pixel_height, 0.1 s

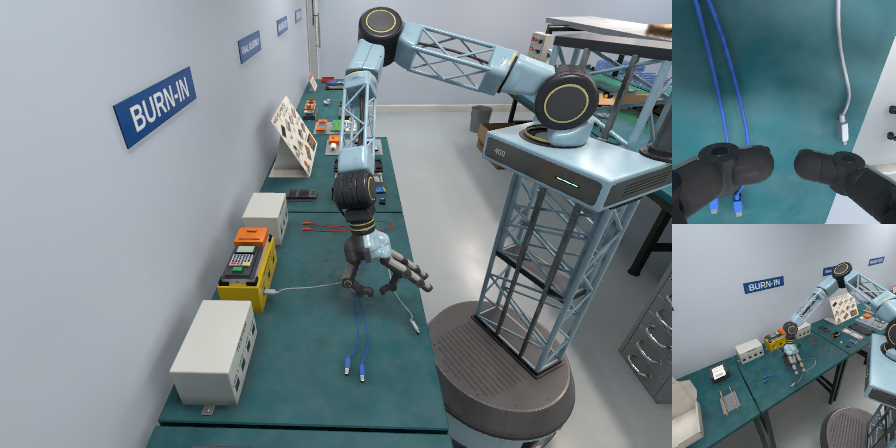R 93 670 698, 20 95 -23, 98 -21 0, 13, tips 0 -19 158, 30 125 157, 0 17 160, -30 125 157. Base. Camera 756, -1 55 84, 100 2 0

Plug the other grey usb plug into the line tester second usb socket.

R387294085499482503501t500500500i500500500m500500500r500500500 B500500500
